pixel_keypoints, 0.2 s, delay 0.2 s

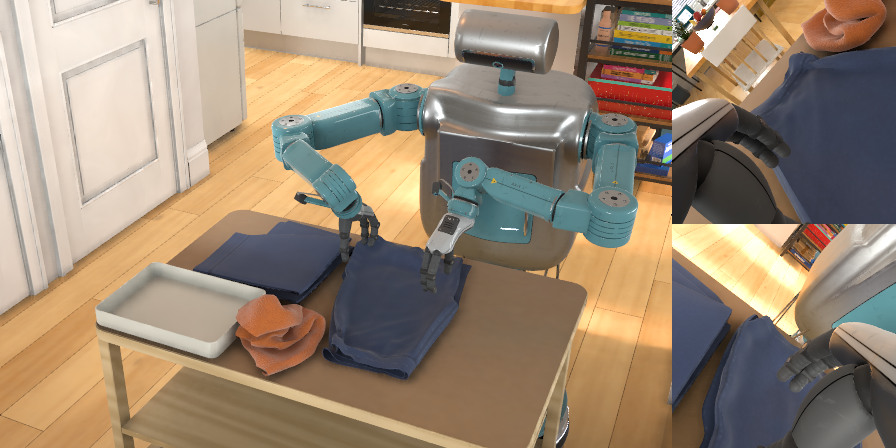R 45 51 1893, 0 88 47, 58 -39 72, 68, tips 15 5 125, 21 88 126, 4 88 126. L 213 111 1788, 0 88 47, 55 -39 74, 68, tips 15 -5 124, 21 -88 126, 4 -88 125. Base. Camera 1829, 0 -88 -47

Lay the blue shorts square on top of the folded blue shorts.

R522481503513566502528541503t500501500i500499500m500499500 L609512516612573515599601515t500499500i500500500m500500500 B500500500
